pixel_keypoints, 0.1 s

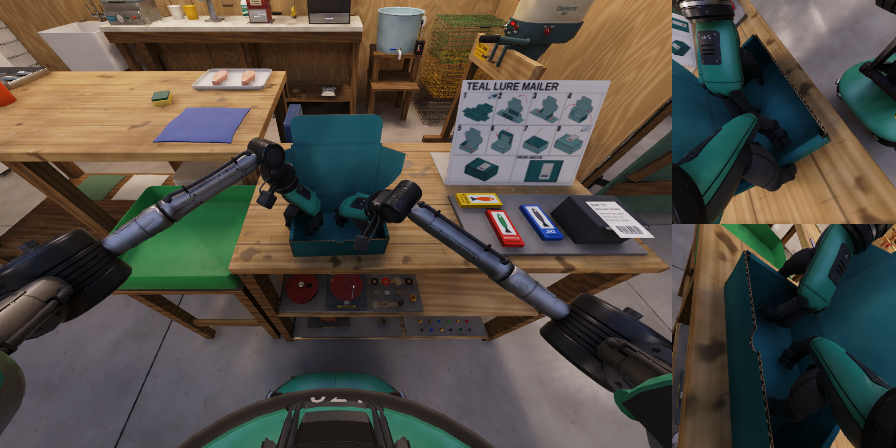R 48 11 611, 11 48 87, -79 -49 37, 53, tips 16 13 124, 24 81 125, 6 81 125, -10 40 66, -21 39 59. L -97 12 596, -31 62 72, -95 -17 -26, 27, tips 15 -27 124, 24 -69 125, 7 -71 125, -10 -42 61, -22 -41 55. Base. Head 0 46. Camera 496, 0 -64 -77

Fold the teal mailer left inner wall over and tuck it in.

R514473518524517519508501509t508506501i500498500m500500500r500500499l500500500 L472458509456505510468507503t501484496i499508498m500509497r500500500l500500499 B500500500
